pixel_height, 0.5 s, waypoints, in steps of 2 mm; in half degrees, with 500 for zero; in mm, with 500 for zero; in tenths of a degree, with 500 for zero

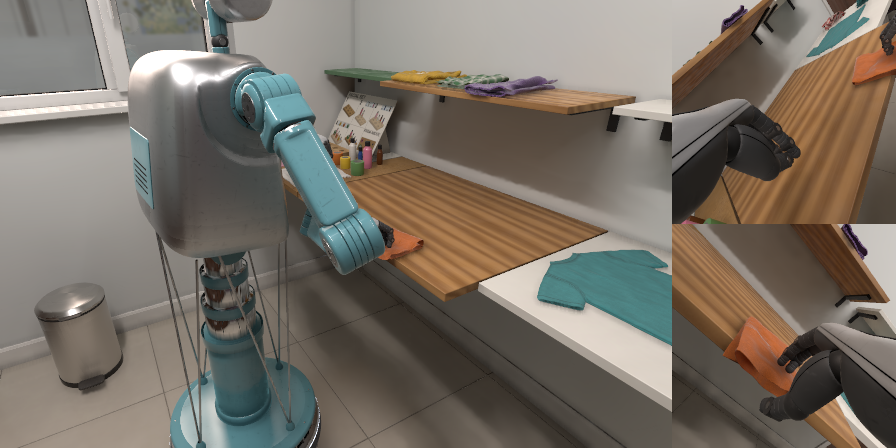R 100 536 1011, 43 88 19, 77 -46 44, 48, tips 15 15 125, 21 78 125, 4 78 125. L -50 404 1356, 26 97 -2, -96 26 9, 0, tips 13 -46 121, 24 -47 124, 3 -50 127. Base. Camera 1328, -1 41 91, 100 2 0

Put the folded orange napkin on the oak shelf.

R377251392513496477499t500500500i500500500m500500500 L323166462t497502501i500500500m500500500 B500500500
